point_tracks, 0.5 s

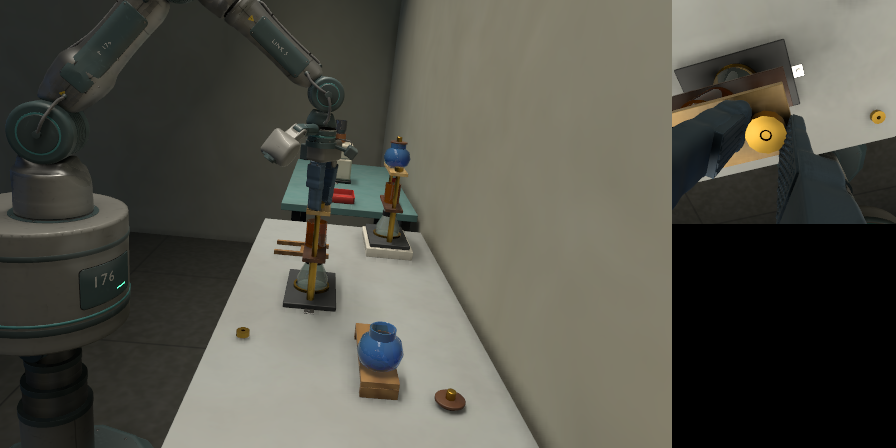R -47 -46 1171, -10 95 28, -52 19 -83, 26. Base. Camera 557, 10 -95 -29
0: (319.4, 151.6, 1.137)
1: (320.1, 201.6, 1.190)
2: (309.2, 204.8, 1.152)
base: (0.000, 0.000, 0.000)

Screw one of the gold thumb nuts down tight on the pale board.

0: (317.2, 150.8, 1.149)
1: (319.4, 202.8, 1.181)
2: (305.1, 200.9, 1.184)
